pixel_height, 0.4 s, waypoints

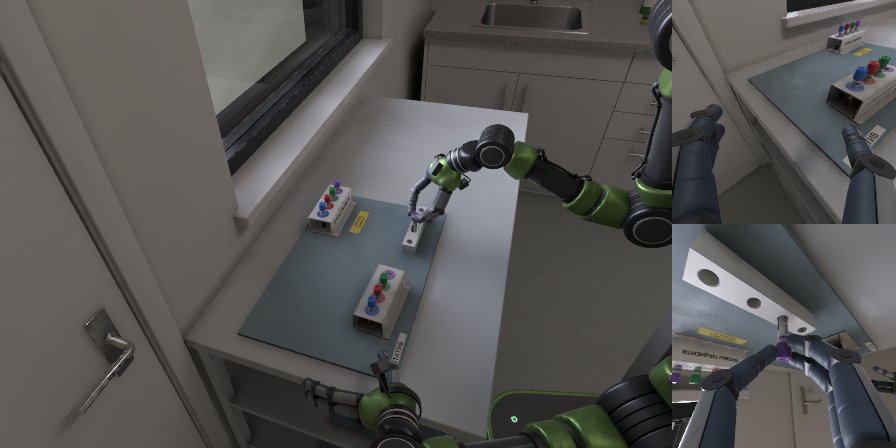R 157 690 832, -55 78 -29, 47 0 -88, 9, tips 0 -15 145, 12 11 146, -12 11 147. L -15 698 420, -52 40 76, 85 16 50, 126, tips 0 75 145, 12 -74 147, -12 -74 147. Base. Camera 778, -3 65 76, 100 5 0

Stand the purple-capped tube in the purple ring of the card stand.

R416207107500500500491t500512495i500490496m500490496 L348372080t500500500 B500500500
